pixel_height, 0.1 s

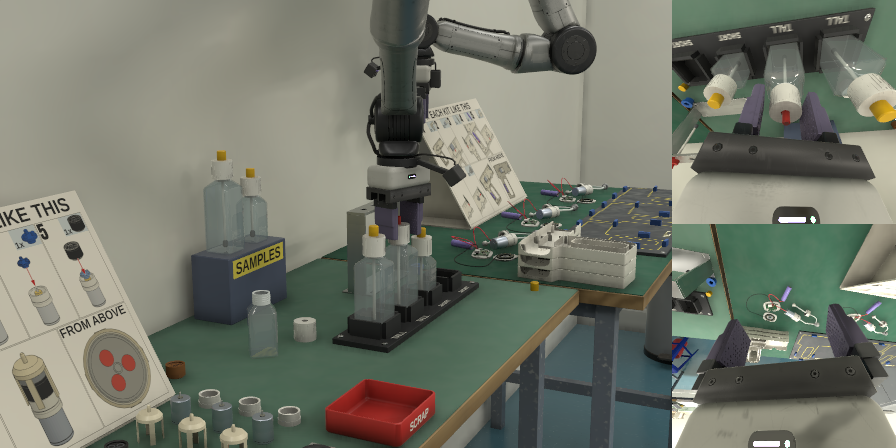R 167 197 1950, 0 100 0, 15 0 99, 94. L 94 326 1444, 0 100 0, -72 -1 -69, 44. Base. Camera 479, 0 21 98, 100 2 0

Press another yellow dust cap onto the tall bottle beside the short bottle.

R417114282 L398213176500496500500 B500500500
